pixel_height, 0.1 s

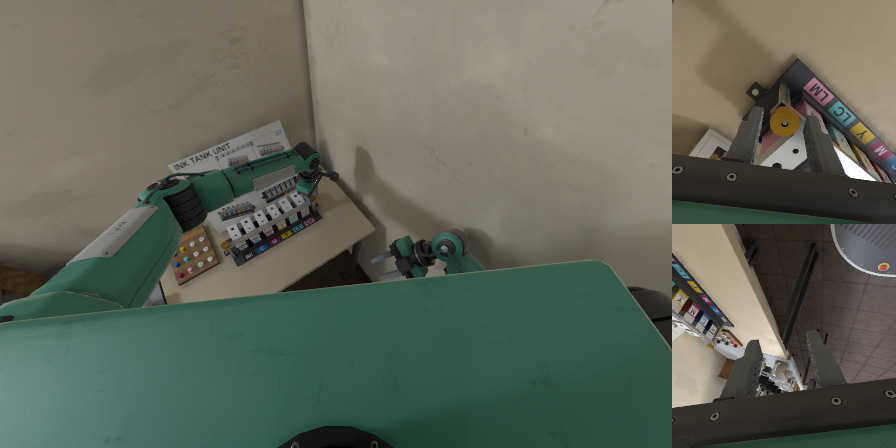R 131 641 210, -67 74 -3, 48 41 -77, 44. L -93 711 518, -1 100 0, -40 -1 -92, 40. Base. Head -6 61. Camera 826, 0 87 49, 100 0 0

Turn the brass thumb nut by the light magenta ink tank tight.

R379267185500500500500 L311196115501443500500 B500500500 E500500
